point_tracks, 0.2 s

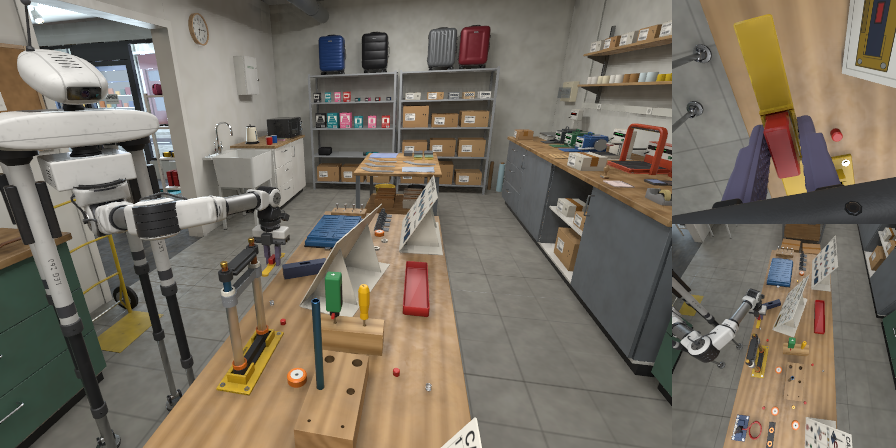R -210 125 1172, 2 94 34, 97 6 -21, 23. Base. Camera 685, -3 -94 -35
0: (269.6, 226.9, 1.131)
1: (266.4, 259.9, 1.177)
2: (278.4, 261.0, 1.168)
base: (0.000, 0.000, 0.000)

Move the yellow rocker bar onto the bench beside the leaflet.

0: (278.7, 236.5, 1.169)
1: (278.7, 268.4, 1.212)
2: (284.1, 268.8, 1.207)
